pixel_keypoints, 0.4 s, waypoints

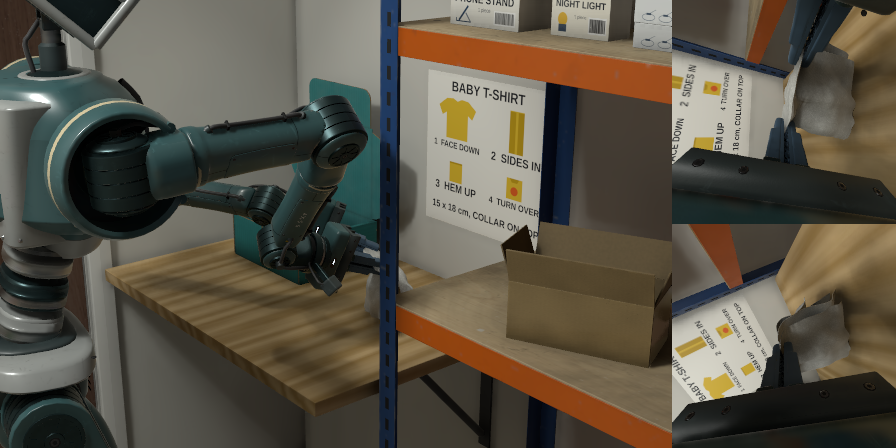R 72 75 1786, 82 18 54, -38 89 27, 3. L 65 47 1873, 92 39 3, -38 89 27, 3. Base. Camera 754, -1 -95 -31

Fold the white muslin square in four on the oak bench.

R473553501530567502526580501 L465507501521557502526537501 B499500500
